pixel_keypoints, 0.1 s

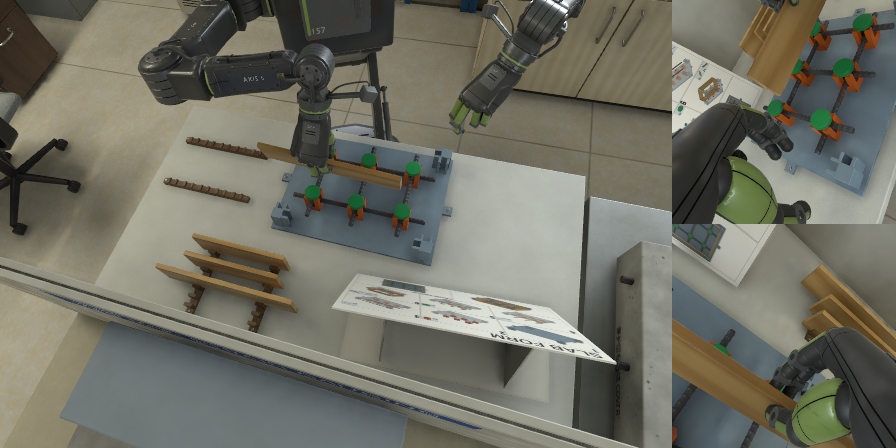R -21 -134 895, 15 20 97, -25 95 -15, 7, tips 15 34 124, 23 57 126, 6 56 125, -10 42 56, -22 41 51. L 291 -227 892, 10 44 89, 82 -55 18, 49, tips 15 -15 124, 24 -79 125, 6 -78 125, -10 -40 66, -22 -40 60. Base. Camera 916, -9 -44 -89

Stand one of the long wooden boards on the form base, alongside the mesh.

R498352522507378519505390521t501515495i499493498m499493497r500500501l501499501 L644280500645330501619355499t500500500m500500500r500500500l500500500 B500500500
